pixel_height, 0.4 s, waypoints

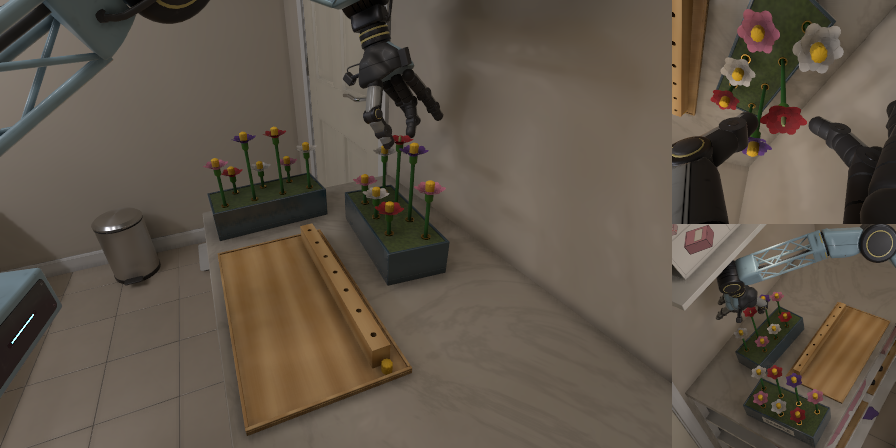R 123 230 759, 25 94 -22, 68 -1 73, 59, tips 0 -42 176, 30 115 165, 0 40 178, -30 114 165. Camera 479, -3 51 86, 100 5 0

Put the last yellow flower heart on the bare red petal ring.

R398124263500500500501t500500500i500509493m500501500r500509492
